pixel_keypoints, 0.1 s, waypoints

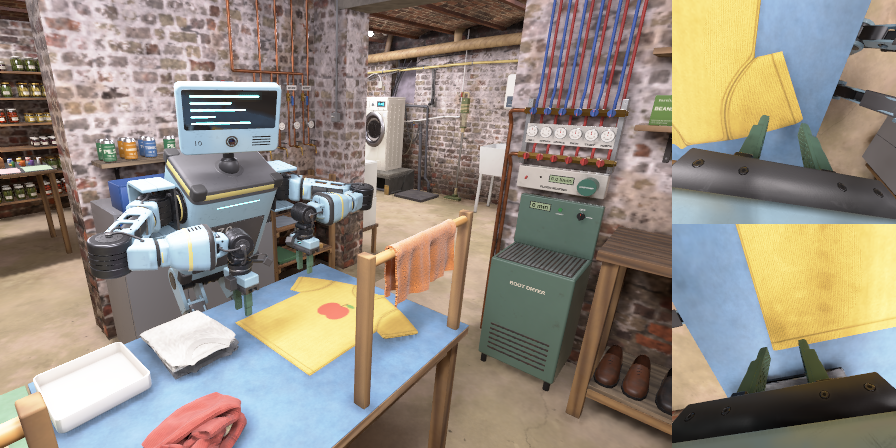R -274 249 1149, -1 95 32, 73 22 -65, 40. L -115 160 1422, -1 95 32, -72 -23 65, 42. Base. Camera 1478, 1 -95 -32

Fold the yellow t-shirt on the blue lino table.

R404576504403625501413635506 L467523505463566500473572505 B500500500
